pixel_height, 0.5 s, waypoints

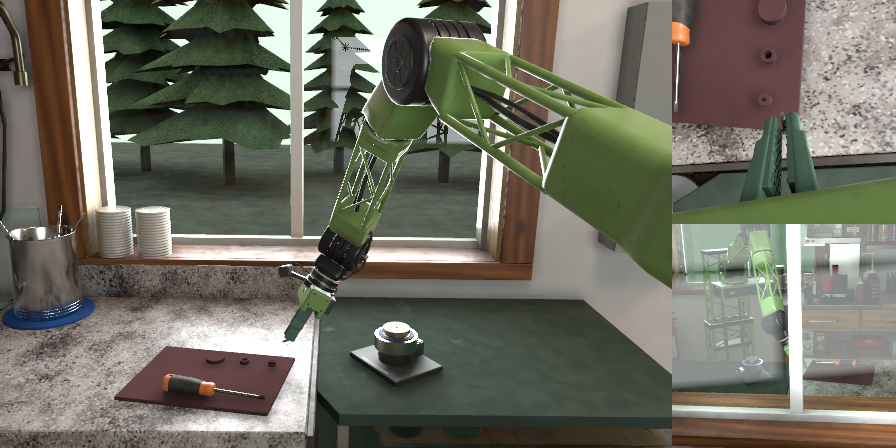R -97 527 1117, -50 86 -9, -12 3 99, 8. Base. Camera 581, 0 24 97, 100 -1 0

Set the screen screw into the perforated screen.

R330329081511475442496 B500500500
